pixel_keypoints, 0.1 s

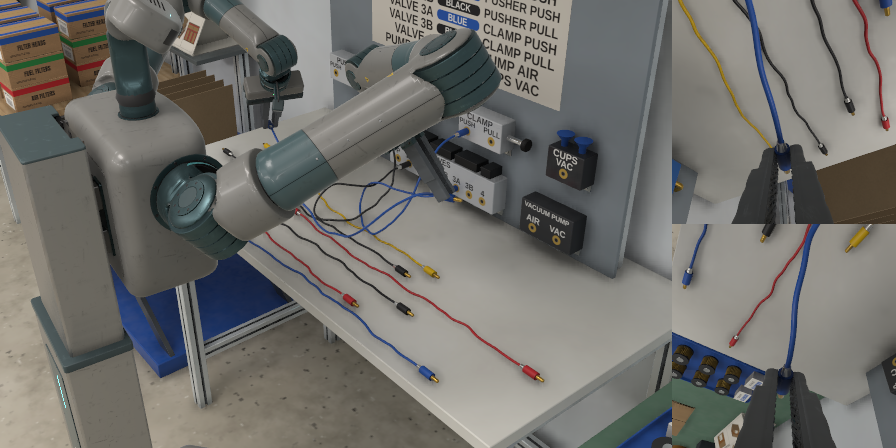R 197 -59 1496, 53 83 17, 48 -46 74, 13. L -159 -246 1964, -13 43 89, -96 17 -22, 13. Base. Camera 979, -3 -86 -51

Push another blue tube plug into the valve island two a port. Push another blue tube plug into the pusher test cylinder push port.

R556325516590405527592398522 L437296513435338514443337511 B500500500
